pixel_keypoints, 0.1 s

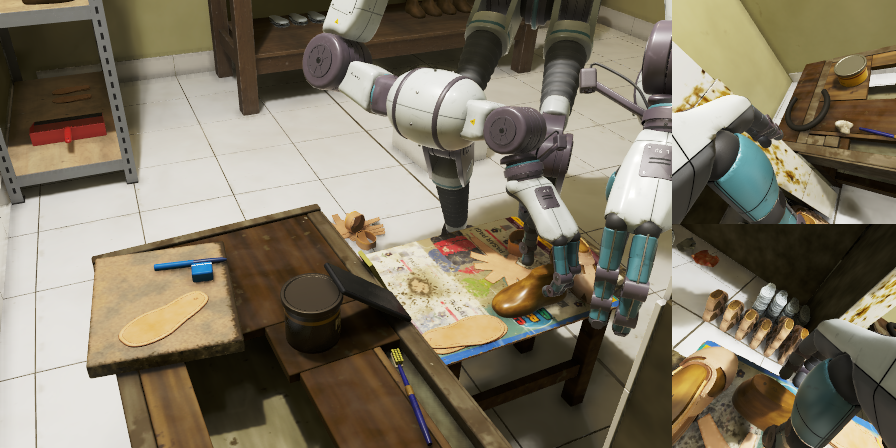R 363 82 1100, 0 84 55, 32 52 -79, 64, tips 21 16 153, 30 100 155, 6 100 154. L 318 61 719, 0 83 55, 40 -51 76, 119, tips 21 13 152, 30 -130 154, 6 -130 154. Camera 1072, 0 -83 -55

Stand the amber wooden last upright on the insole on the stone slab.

R715500513691568505713600519t500511500i500489500m500489500 L801443500
